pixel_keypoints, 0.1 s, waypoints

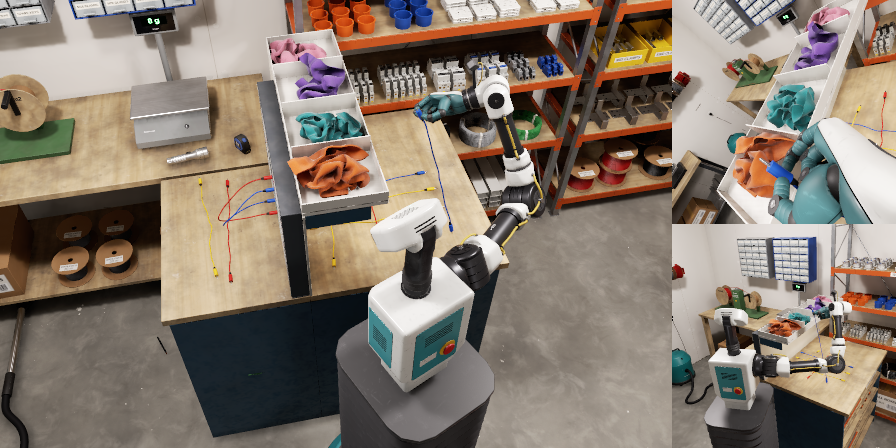R 230 -292 1794, -75 64 -14, -50 -41 76, 1, tips 19 35 105, 18 57 108, 7 45 62, -10 43 56, -22 42 51. Base. Camera 1691, -3 -68 -73

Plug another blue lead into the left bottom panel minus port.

R625292426589332433586330430t501512494i503488493m500500500r500499500l500500500 B500500500
